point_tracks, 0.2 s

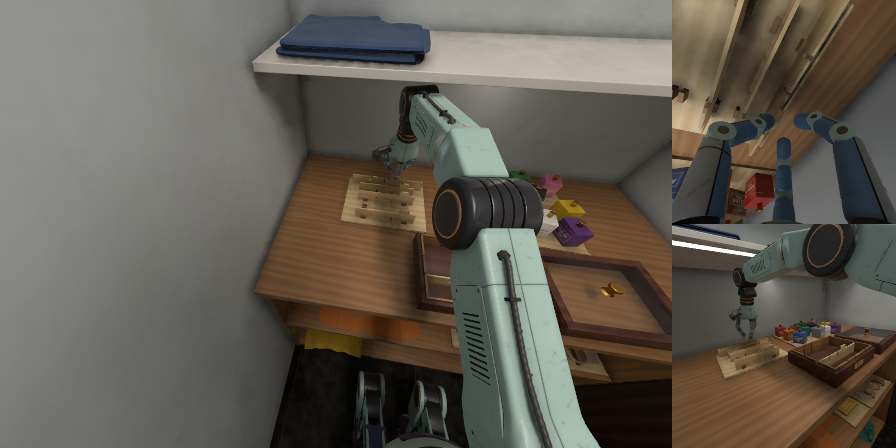R 205 -184 759, 4 41 91, 17 -90 39, 27, tips 0 -21 147, 19 11 147, -18 10 146. Base. Camera 565, 0 -62 -78
0: (404.0, 142.8, 0.650)
1: (395.1, 174.4, 0.750)
2: (396.0, 163.2, 0.769)
3: (0.000, -0.021, 0.147)
4: (0.019, 0.011, 0.147)
5: (-0.018, 0.010, 0.146)
base: (0.000, 0.000, 0.000)

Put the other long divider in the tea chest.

0: (403.6, 144.4, 0.654)
1: (394.9, 174.4, 0.756)
2: (395.6, 165.6, 0.771)
3: (0.000, -0.015, 0.147)
4: (0.014, 0.008, 0.147)
5: (-0.014, 0.008, 0.147)
